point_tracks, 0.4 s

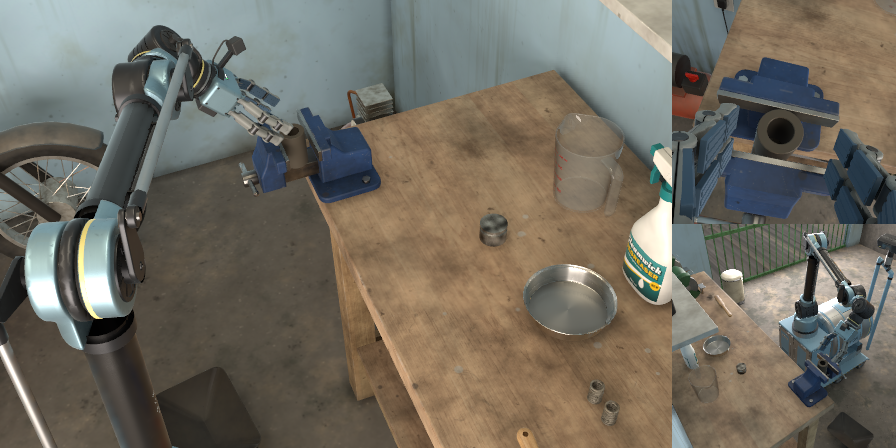R -119 -198 1543, 71 33 62, 31 65 -69, 80. Camera 1120, -9 -70 -71
0: (220.1, 89.1, 1.468)
1: (264.6, 102.1, 1.578)
2: (278.3, 132.3, 1.508)

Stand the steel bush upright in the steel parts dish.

0: (226.9, 86.6, 1.469)
1: (269.4, 100.5, 1.581)
2: (283.9, 130.7, 1.512)
